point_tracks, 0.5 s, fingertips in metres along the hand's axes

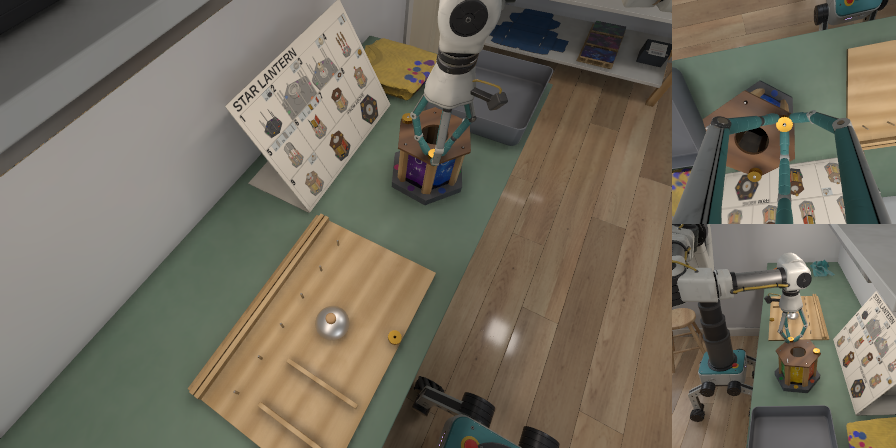R 202 -143 722, 8 52 85, -95 31 -10, 19, tips 0 -15 198, 13 8 199, -14 9 199. Base. Camera 706, -8 -52 -85
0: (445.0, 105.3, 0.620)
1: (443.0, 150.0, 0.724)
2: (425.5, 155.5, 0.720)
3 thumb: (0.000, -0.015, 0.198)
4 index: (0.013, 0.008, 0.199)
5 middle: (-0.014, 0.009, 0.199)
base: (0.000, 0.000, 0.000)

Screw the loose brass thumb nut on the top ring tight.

0: (445.6, 105.0, 0.620)
1: (440.5, 151.1, 0.723)
2: (429.1, 154.1, 0.721)
3 thumb: (0.000, -0.011, 0.197)
4 index: (0.006, 0.007, 0.198)
5 middle: (-0.008, 0.003, 0.197)
